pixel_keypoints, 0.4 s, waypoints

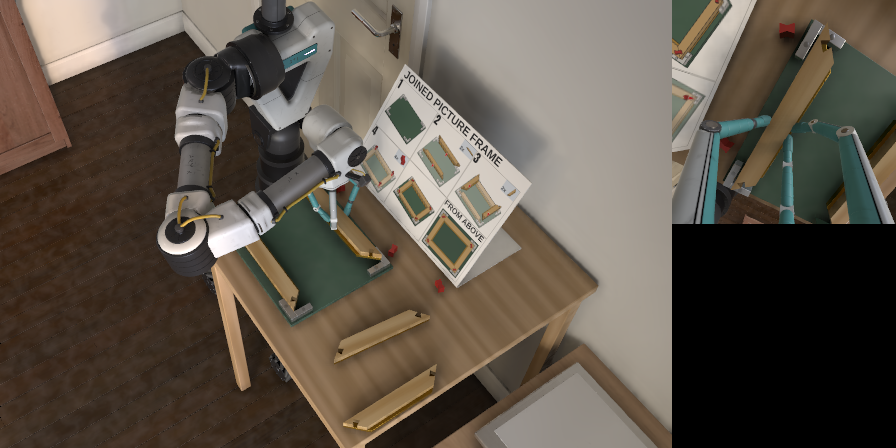R -2 -13 1784, 6 61 79, -83 47 -30, 26, tips 0 -28 199, 9 12 196, -9 12 196. Base. Camera 2322, 1 -59 -81

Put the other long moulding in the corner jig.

R495443503504486502492496505t500518495i493489496m506490496 B500500500
